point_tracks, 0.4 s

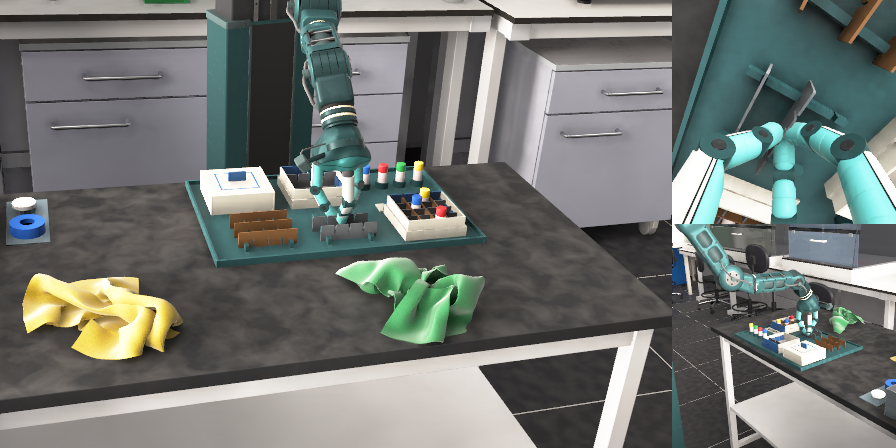R 7 -20 1582, -1 89 46, -29 -45 85, 3, tips 0 -10 153, 8 5 153, -8 5 153. Base. Camera 1584, 7 -89 -45
0: (340.3, 146.7, 1.526)
1: (341.2, 214.4, 1.572)
2: (337.3, 208.6, 1.591)
3: (0.000, -0.010, 0.153)
4: (0.008, 0.005, 0.153)
5: (-0.008, 0.005, 0.153)
base: (0.000, 0.000, 0.000)

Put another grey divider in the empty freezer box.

0: (340.6, 134.1, 1.517)
1: (341.3, 202.2, 1.565)
2: (337.8, 197.1, 1.582)
3: (0.000, 0.004, 0.146)
4: (-0.006, -0.003, 0.144)
5: (0.006, -0.003, 0.144)
